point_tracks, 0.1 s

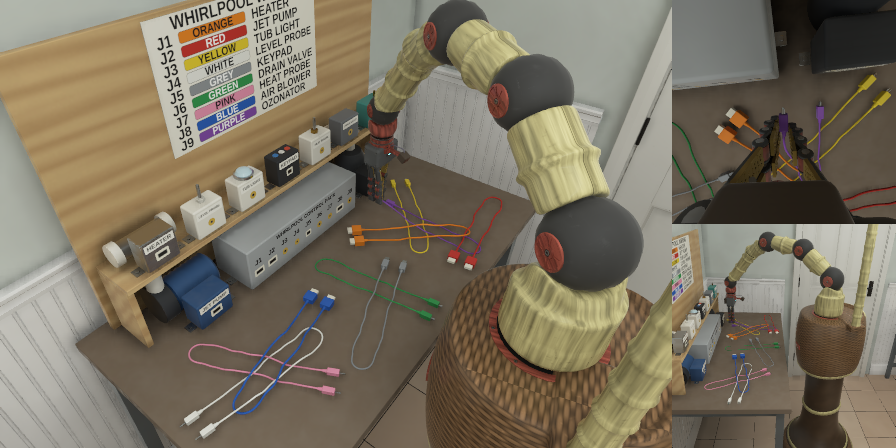R 126 -87 1434, 1 77 64, 67 -48 57, 13. Base. Camera 1777, -1 -77 -64
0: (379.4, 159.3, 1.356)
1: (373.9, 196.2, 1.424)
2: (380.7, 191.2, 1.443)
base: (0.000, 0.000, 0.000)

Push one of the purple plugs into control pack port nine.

0: (369.4, 161.7, 1.355)
1: (365.9, 197.7, 1.425)
2: (369.8, 194.6, 1.437)
